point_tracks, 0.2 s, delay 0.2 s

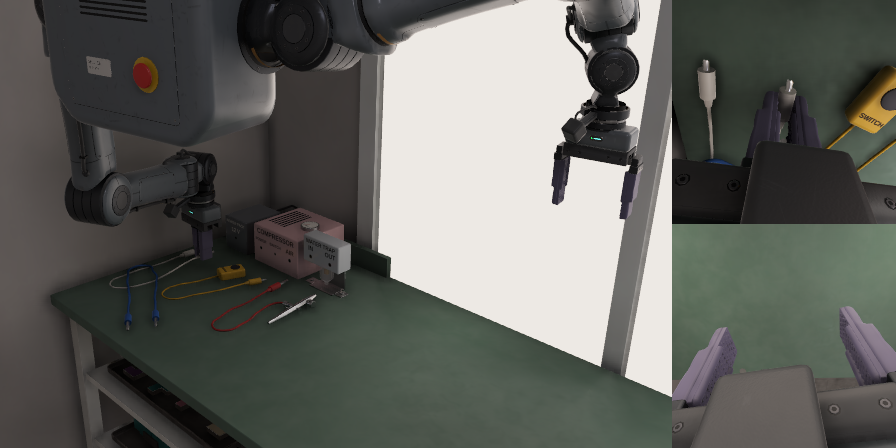R 396 -34 1194, -1 92 38, 82 23 -53, 94. L -310 67 1802, -1 93 38, 67 29 -68, 12. Base. Camera 784, 1 -92 -38
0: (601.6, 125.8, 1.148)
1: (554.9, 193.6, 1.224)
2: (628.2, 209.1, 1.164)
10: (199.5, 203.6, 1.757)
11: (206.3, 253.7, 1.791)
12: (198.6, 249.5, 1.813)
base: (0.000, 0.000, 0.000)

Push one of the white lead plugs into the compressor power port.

0: (602.0, 125.6, 1.148)
1: (555.3, 193.5, 1.224)
2: (628.6, 208.9, 1.164)
10: (233.4, 200.8, 1.741)
11: (238.3, 250.6, 1.780)
12: (232.9, 247.9, 1.793)
